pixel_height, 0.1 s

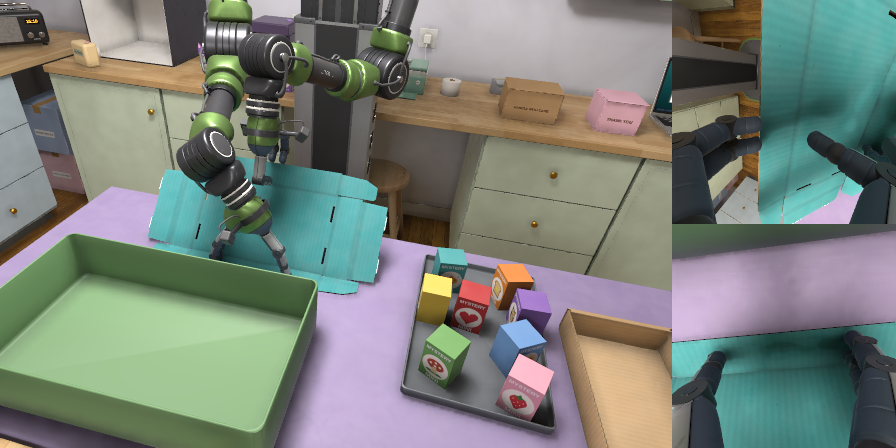R -136 561 662, -1 100 -1, -97 -1 23, 126, tips 0 -74 145, 12 73 147, -12 74 147. L -105 427 801, 9 93 36, -21 37 -90, 43, tips 0 32 130, 12 -29 131, -12 -29 131. Base. Camera 577, 3 57 82, 100 -6 0

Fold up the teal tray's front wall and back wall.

R250266003501500499489t500503502i500494503m500492503 L279183101478500505487t500501500i500505499m500505499 B500500500
